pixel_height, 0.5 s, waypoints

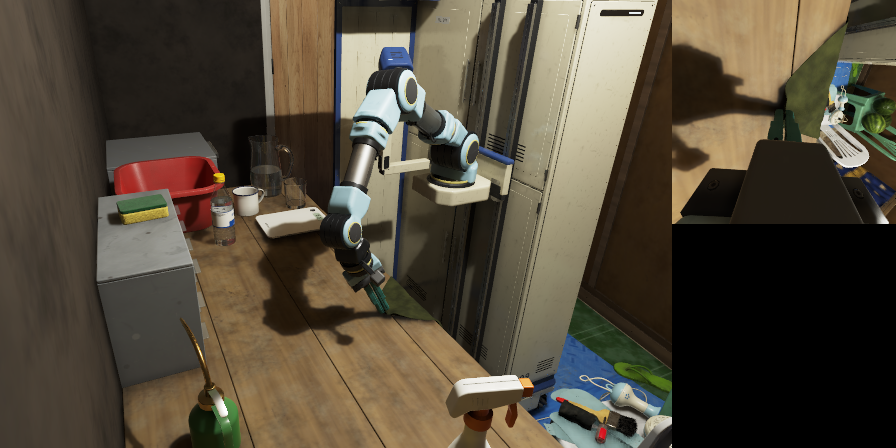R 115 655 930, 41 89 18, 82 -45 35, 3. Camera 676, 0 43 90, 100 -1 0

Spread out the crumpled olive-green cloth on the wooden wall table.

R409298027508482485502
